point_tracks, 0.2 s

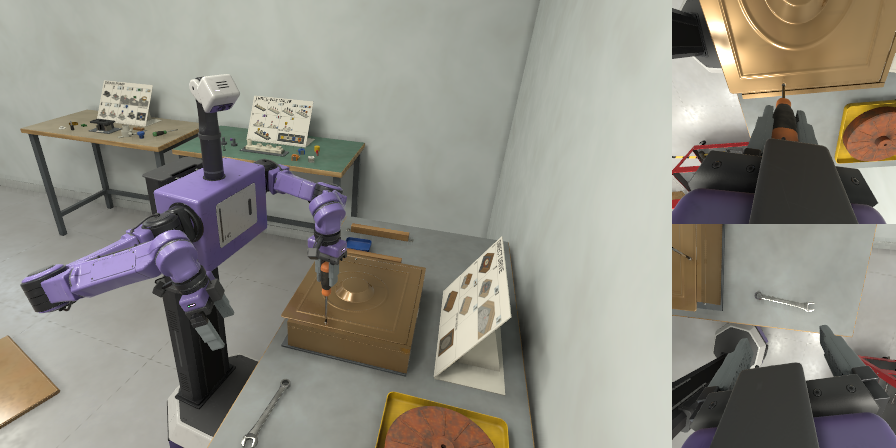R -256 231 963, 35 82 45, 1 48 -88, 94. L -24 148 1179, -1 88 48, 85 26 -46, 30. Base. Camera 941, 3 -88 -47
0: (194.3, 285.3, 0.909)
1: (226.2, 309.4, 1.013)
2: (214.5, 344.4, 0.913)
10: (326.2, 239.6, 1.122)
11: (333.8, 280.0, 1.168)
12: (318.6, 274.2, 1.191)
base: (0.000, 0.000, 0.000)

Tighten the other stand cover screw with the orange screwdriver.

0: (194.5, 285.1, 0.910)
1: (226.4, 309.2, 1.014)
2: (214.7, 344.2, 0.913)
10: (326.4, 238.7, 1.122)
11: (328.7, 278.1, 1.172)
12: (324.1, 274.8, 1.186)
